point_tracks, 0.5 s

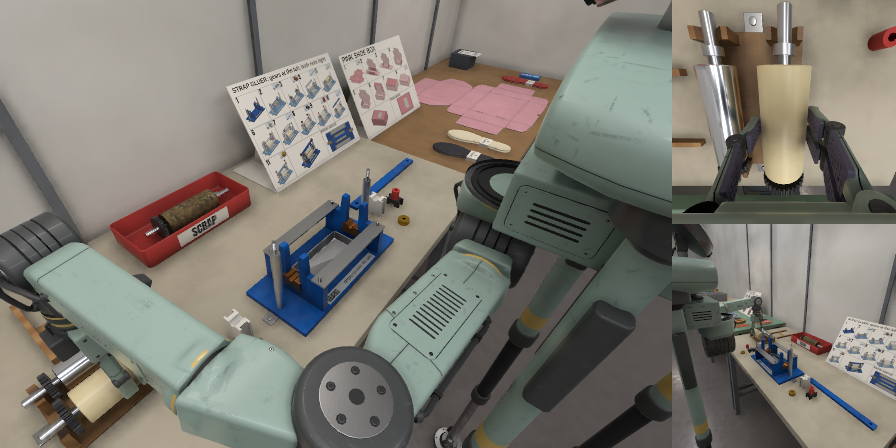R -323 217 535, -2 76 65, 80 40 -44, 55. Base. Camera 1385, 3 -76 -65
0: (88.3, 320.4, 0.457)
1: (109.9, 352.2, 0.552)
2: (136.4, 380.9, 0.518)
base: (0.000, 0.000, 0.000)

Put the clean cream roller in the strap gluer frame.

0: (113.5, 248.1, 0.436)
1: (132.8, 295.7, 0.528)
2: (158.2, 318.5, 0.499)
